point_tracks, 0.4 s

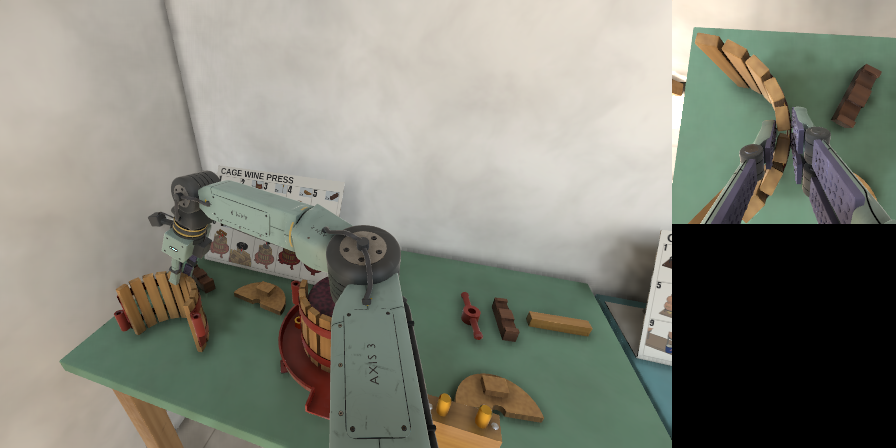R -361 115 728, -42 72 56, 26 -49 83, 14. Base. Camera 614, 0 -86 -51
0: (186.3, 236.8, 0.661)
1: (172.8, 277.6, 0.714)
2: (182.9, 268.3, 0.742)
base: (0.000, 0.000, 0.000)

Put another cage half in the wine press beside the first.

0: (182.1, 222.1, 0.642)
1: (170.6, 263.2, 0.700)
2: (176.8, 257.9, 0.717)
